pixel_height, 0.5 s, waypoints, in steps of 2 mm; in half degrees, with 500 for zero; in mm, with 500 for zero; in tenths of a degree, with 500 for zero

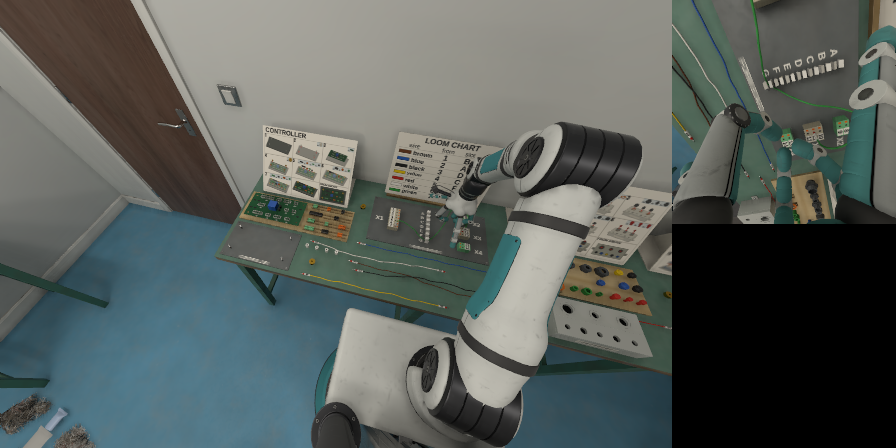R 429 758 518, 1 100 0, 100 -1 10, 18, tips 0 -17 133, 113 -37 129, 10 14 133, -10 14 132, -113 -37 129. Base. Camera 1760, 0 83 55, 100 0 0

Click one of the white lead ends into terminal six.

R434221503499421500499t500500500i499500501m500500499r500501500l500500500 B500500500
